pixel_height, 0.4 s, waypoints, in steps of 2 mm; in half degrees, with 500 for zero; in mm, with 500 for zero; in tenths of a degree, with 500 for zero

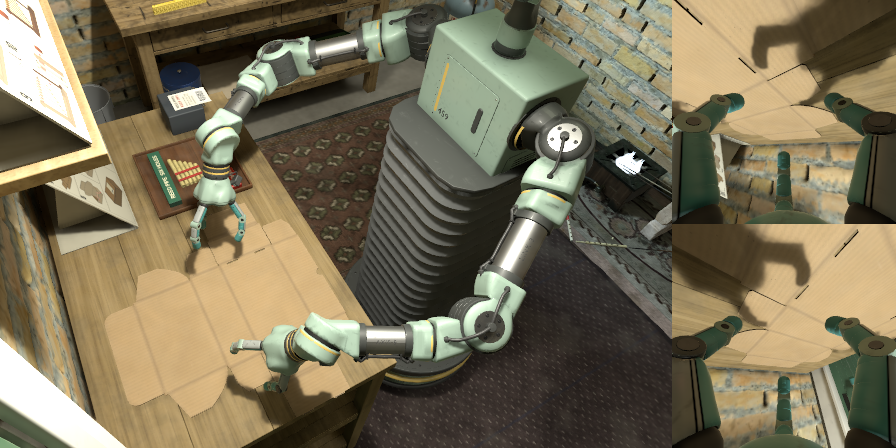R -229 959 686, -9 88 -47, 57 -34 -74, 103, tips 0 -60 147, 51 30 147, -51 30 147. L -86 976 390, -50 85 19, 32 38 -87, 100, tips 0 58 147, 50 -29 147, -50 -29 147. Base. Camera 1860, 6 79 61, 100 -7 0

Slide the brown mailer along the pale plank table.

R202237438493499502500t500500500i500500500m500500500 L260357438500500500503t500501500i502499500m498499500 B500500500
